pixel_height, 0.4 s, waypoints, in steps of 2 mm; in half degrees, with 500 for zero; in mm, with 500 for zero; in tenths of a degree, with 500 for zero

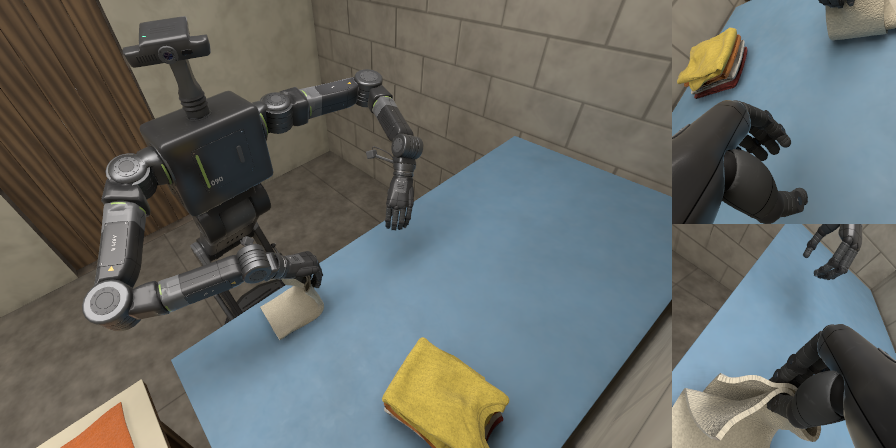R -152 808 635, 12 99 8, 81 -14 56, 0, tips 15 35 125, 23 50 126, 4 49 126, -12 47 122, -28 49 110. L 100 781 828, -9 100 2, 21 0 98, 46, tips 15 -16 124, 21 -77 125, 4 -78 125, -13 -77 122, -27 -80 109. Base. Camera 1712, -6 69 72, 100 9 0

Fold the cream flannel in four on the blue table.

R311276450497500504500t502520493i497489495m500495498r500500500l500500500 L390218465500500500499t500501500l500500499 B500500500
